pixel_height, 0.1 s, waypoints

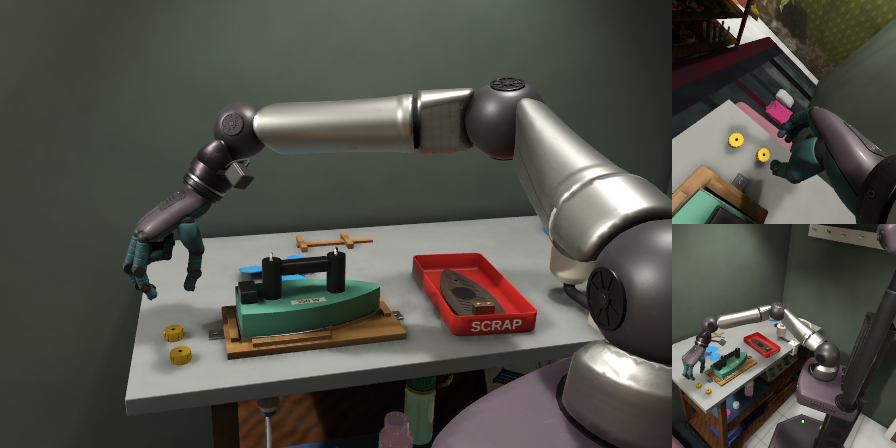R -227 343 737, 0 100 0, -93 0 -38, 36, tips 15 21 125, 24 72 125, 6 73 125, -10 41 66, -22 39 60. Base. Camera 426, 0 32 95, 100 -1 0

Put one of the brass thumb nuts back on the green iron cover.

R170301057500476501499t500500500l501500499 B500500500
